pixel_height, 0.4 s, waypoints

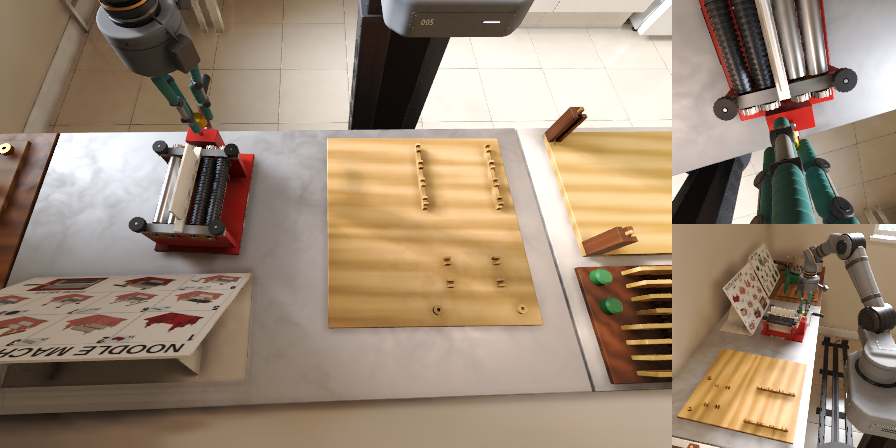R -248 478 406, 1 100 0, -89 1 -46, 24. Base. Camera 632, 2 93 38, 100 -2 0

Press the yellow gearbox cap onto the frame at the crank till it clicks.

R191122138501500501491 B500500500
